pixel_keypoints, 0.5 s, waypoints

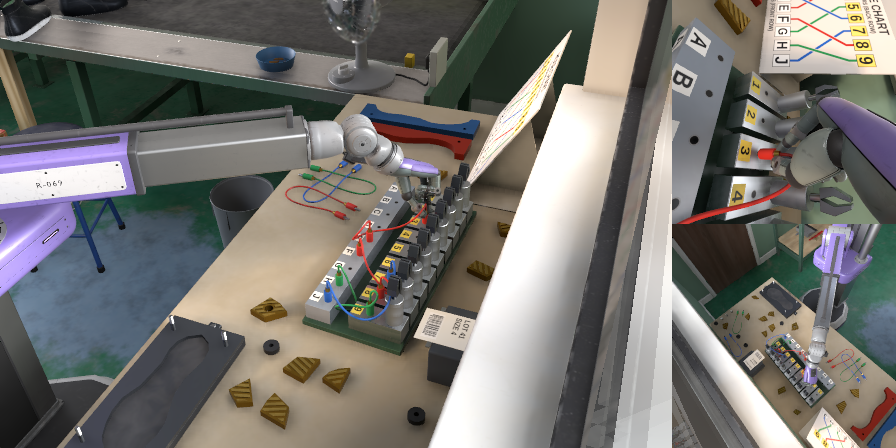R 185 -29 1461, 29 92 27, 81 -39 43, 0, tips 14 40 122, 16 59 122, 7 35 81, -8 28 67, -17 31 58. Base. Camera 962, -4 -79 -61

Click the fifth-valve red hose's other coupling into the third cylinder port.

R572407506583490506590485506t503519492i503482494m500499495r500500496l500501499 B500500500
